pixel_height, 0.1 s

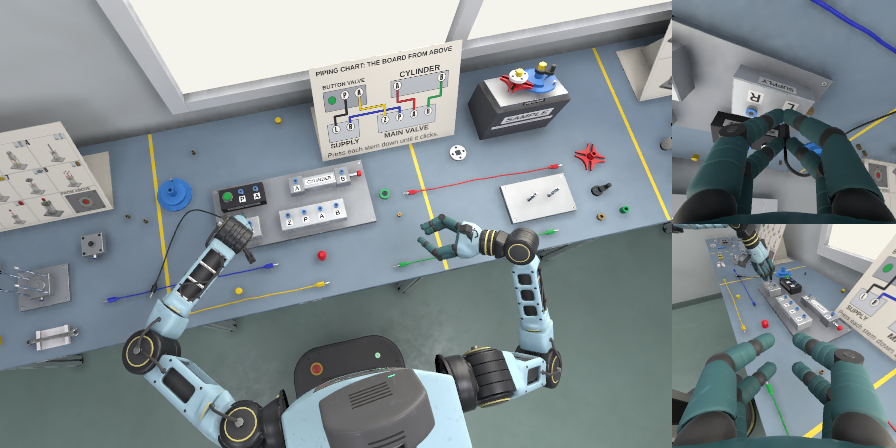R 229 1093 282, -86 46 22, 25 0 97, 17, tips 19 -17 131, 19 17 131, -19 17 131, -19 -17 131. L -274 1211 332, -21 92 32, -84 0 -54, 0, tips 19 5 131, 19 -6 131, -19 -7 132, -19 10 132. Base. Camera 1302, 0 96 28, 100 0 0

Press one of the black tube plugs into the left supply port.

R426235209500500500501t500500500i500500500m500500500r500500500 L234229082500500500501t500491496i500514494m500514493r500484493 B500500500
